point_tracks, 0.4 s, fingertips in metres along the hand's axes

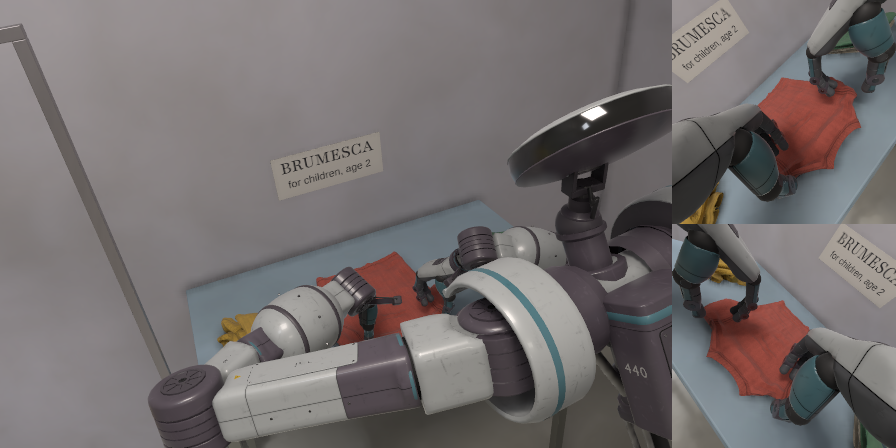R 265 213 1424, 14 84 53, -64 -33 69, 47, tips 22 25 153, 30 92 154, 6 91 154. L 85 269 1384, 13 84 53, -3 53 -85, 47, tips 21 -24 153, 30 -91 154, 6 -91 155. Base. Camera 1030, -13 -84 -53
0: (433.2, 267.5, 1.361)
1: (444.8, 308.9, 1.401)
2: (425.4, 298.0, 1.447)
3 thumb: (0.022, 0.025, 0.153)
4 index: (0.030, 0.092, 0.154)
5 middle: (0.006, 0.091, 0.154)
10: (363.3, 291.6, 1.321)
11: (368.4, 336.9, 1.355)
12: (367.7, 318.8, 1.412)
13 thumb: (0.021, -0.024, 0.153)
14 index: (0.030, -0.091, 0.154)
15 middle: (0.006, -0.091, 0.155)
base: (0.000, 0.000, 0.000)

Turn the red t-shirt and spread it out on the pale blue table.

0: (437.1, 252.1, 1.337)
1: (450.6, 293.2, 1.382)
2: (427.2, 285.9, 1.418)
3 thumb: (0.021, 0.024, 0.153)
4 index: (0.030, 0.092, 0.155)
5 middle: (0.006, 0.092, 0.154)
10: (357.0, 279.5, 1.292)
11: (360.1, 326.3, 1.327)
12: (364.6, 308.2, 1.382)
15 middle: (0.006, -0.092, 0.154)
